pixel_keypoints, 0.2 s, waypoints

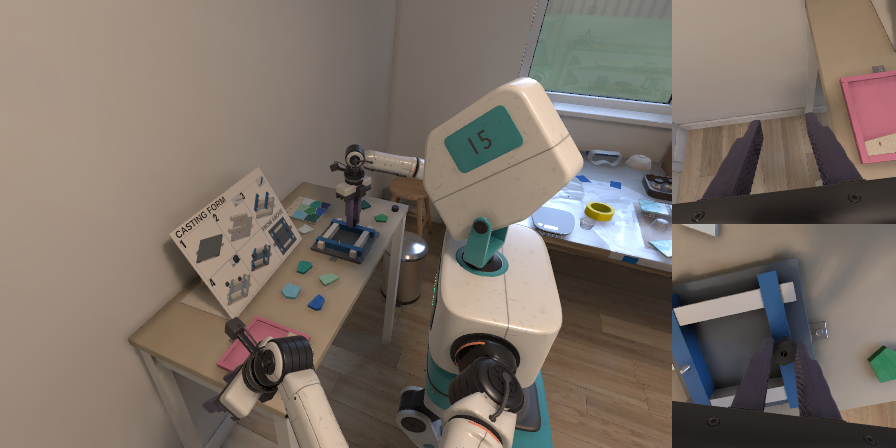R 62 -9 1404, 0 83 56, 72 -40 57, 24. L -221 324 741, -58 48 66, 41 -52 75, 50. Base. Camera 844, 0 -82 -57

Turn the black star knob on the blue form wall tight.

R517452500513495508518493494 L411729501396727500373773500 B500500500
